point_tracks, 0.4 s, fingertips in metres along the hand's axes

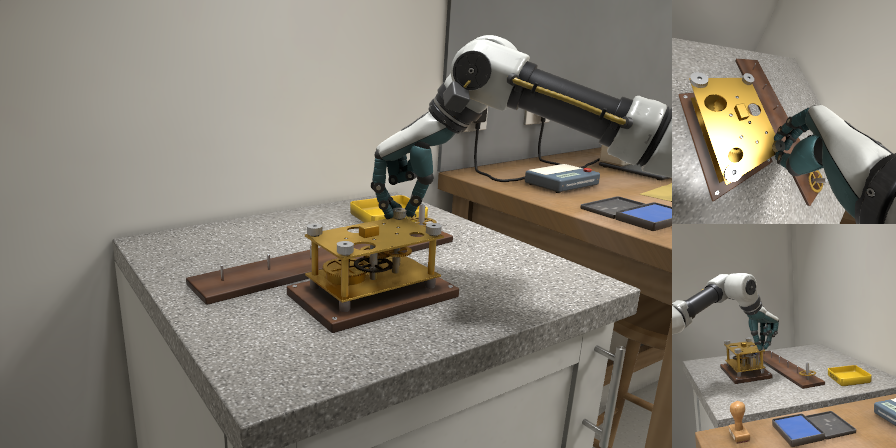R 92 -23 847, 1 94 33, -92 -12 36, 8, tips 12 36 123, 26 61 126, 6 56 124, -10 40 59, -21 39 53. Base. Camera 1227, 0 -95 -32
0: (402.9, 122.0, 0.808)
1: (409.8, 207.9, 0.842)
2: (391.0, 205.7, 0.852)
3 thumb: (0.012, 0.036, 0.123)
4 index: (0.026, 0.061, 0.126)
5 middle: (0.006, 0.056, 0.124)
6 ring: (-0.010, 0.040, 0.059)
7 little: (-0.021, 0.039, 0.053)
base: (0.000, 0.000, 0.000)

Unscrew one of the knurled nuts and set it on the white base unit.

0: (403.0, 122.0, 0.807)
1: (406.2, 206.2, 0.850)
2: (393.6, 207.8, 0.843)
3 thumb: (0.019, 0.055, 0.116)
4 index: (0.021, 0.044, 0.119)
5 middle: (0.005, 0.050, 0.120)
6 ring: (-0.010, 0.041, 0.057)
7 little: (-0.021, 0.040, 0.052)
